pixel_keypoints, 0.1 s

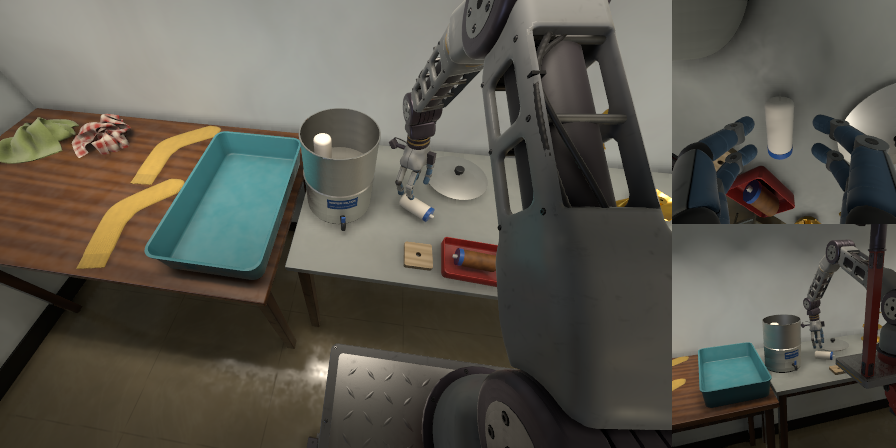R 240 -118 855, 13 65 75, 66 -62 42, 64, tips 18 -40 147, 18 40 146, -18 41 147, -18 -41 147. Base. Camera 729, 0 -57 -82

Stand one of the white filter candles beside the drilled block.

R580399509570457510582436505i500500500m500500500r500499500 B500500500
